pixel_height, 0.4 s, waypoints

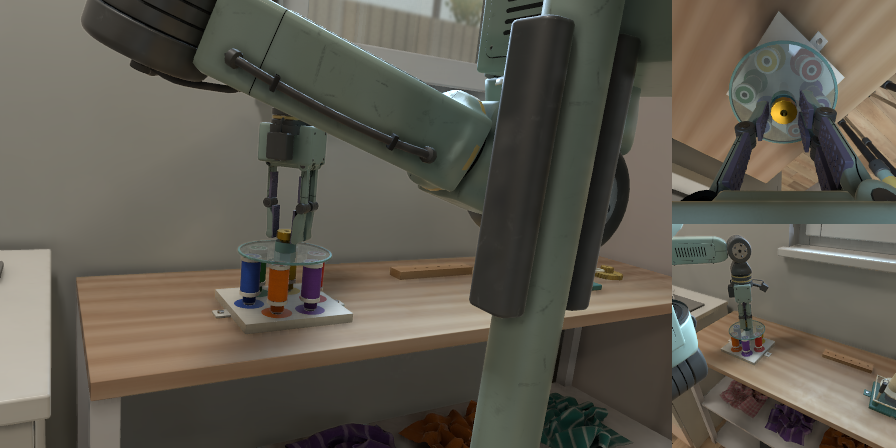R -58 153 763, 0 100 0, 92 0 -40, 34. Base. Camera 280, 2 18 98, 100 -9 0

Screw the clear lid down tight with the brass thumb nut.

R286226127500398500500 B500500500
